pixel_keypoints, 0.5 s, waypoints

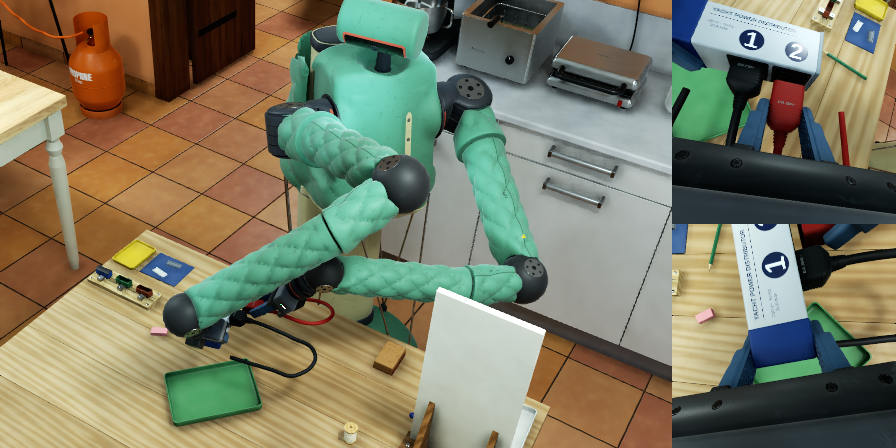R -278 246 1876, 11 31 94, 96 20 -18, 55. L -178 190 1944, -72 41 56, 26 -59 77, 33. Camera 1516, 6 -78 -62

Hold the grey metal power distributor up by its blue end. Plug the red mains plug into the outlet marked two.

R361647499361658499389668500 L452591500418614494416623507
